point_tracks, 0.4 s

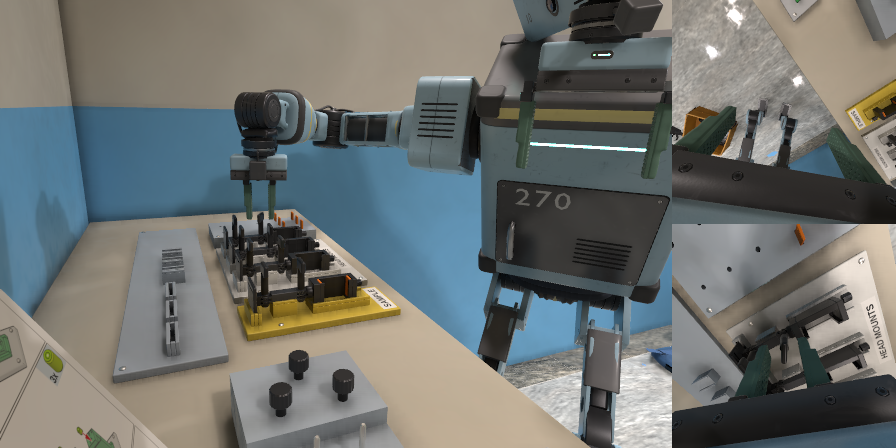R -158 -23 884, -3 96 27, 100 0 10, 34. L 270 -68 462, -2 96 27, -87 -15 47, 110. Base. Camera 300, 2 -96 -27
0: (258.2, 154.5, 0.852)
1: (246.4, 212.1, 0.882)
2: (272.4, 212.1, 0.887)
10: (602.6, 42.5, 0.430)
11: (517.7, 156.1, 0.492)
12: (654.2, 165.8, 0.431)
base: (0.000, 0.000, 0.000)

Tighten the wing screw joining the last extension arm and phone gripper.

0: (258.2, 154.5, 0.853)
1: (250.5, 214.5, 0.862)
2: (268.0, 209.7, 0.907)
10: (602.6, 42.5, 0.430)
11: (517.8, 156.1, 0.492)
12: (654.3, 165.8, 0.431)
